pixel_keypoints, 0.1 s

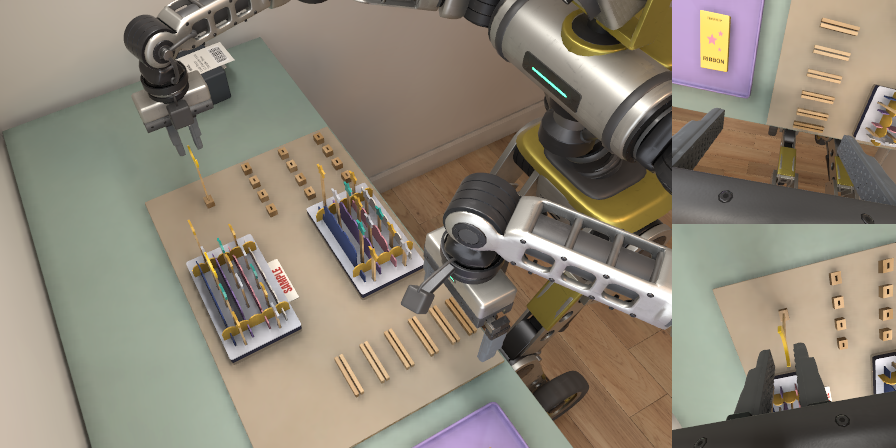R -250 -136 1049, 6 60 80, 88 -41 24, 20. L 155 112 778, 5 60 80, -46 -70 55, 110. Base. Camera 920, -6 -60 -80

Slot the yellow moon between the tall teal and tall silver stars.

R334301502342387501364374502 L632553500 B500500500
